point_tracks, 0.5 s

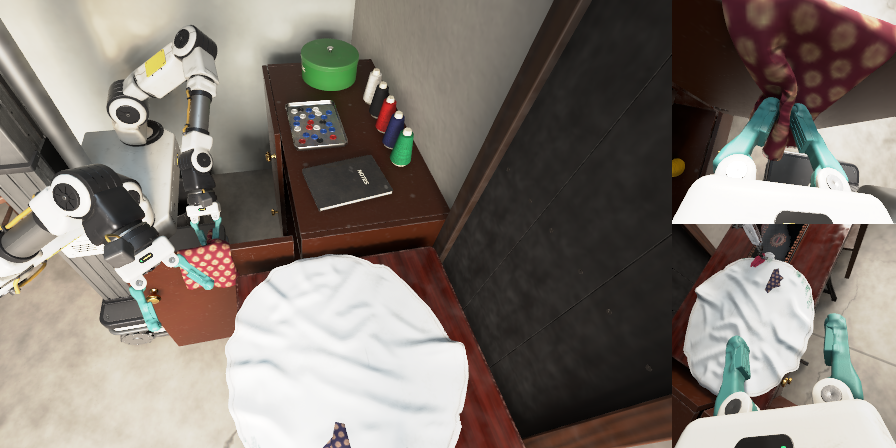R -222 111 518, 57 81 17, -67 57 -47, 72. L -316 39 905, 15 99 8, -98 16 -15, 8. Camera 1514, 7 -61 -79
0: (124.0, 233.5, 0.497)
1: (206.8, 280.1, 0.539)
2: (150.4, 323.4, 0.496)
10: (200.1, 191.1, 0.895)
11: (202.7, 239.7, 0.903)
12: (214.5, 237.8, 0.907)

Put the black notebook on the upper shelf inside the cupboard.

0: (124.1, 233.4, 0.497)
1: (206.8, 280.0, 0.539)
2: (150.5, 323.3, 0.496)
10: (200.4, 191.0, 0.896)
11: (189.9, 241.7, 0.899)
12: (227.7, 235.7, 0.913)
